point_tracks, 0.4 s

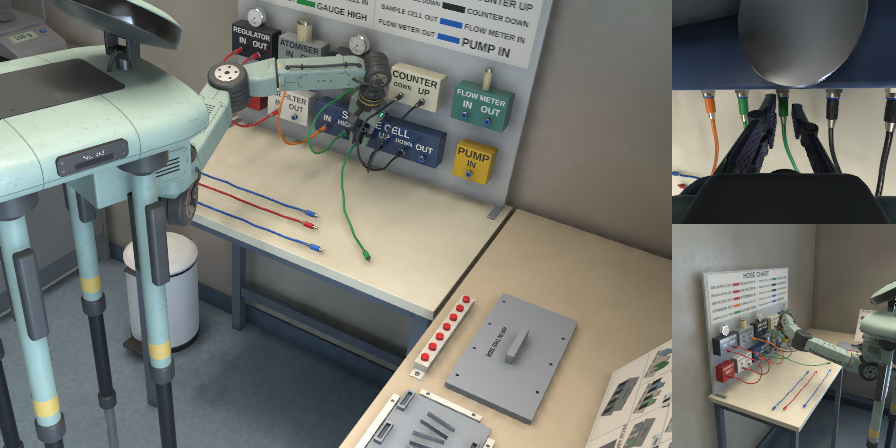R 67 -235 1970, -14 58 81, 81 54 -25, 20. Base. Camera 984, 8 -84 -54
0: (367.0, 105.7, 1.874)
1: (353.6, 133.1, 1.975)
2: (365.4, 140.5, 1.965)
base: (0.000, 0.000, 0.000)

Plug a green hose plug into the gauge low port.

0: (364.7, 99.9, 1.838)
1: (352.2, 128.1, 1.940)
2: (363.9, 135.8, 1.929)
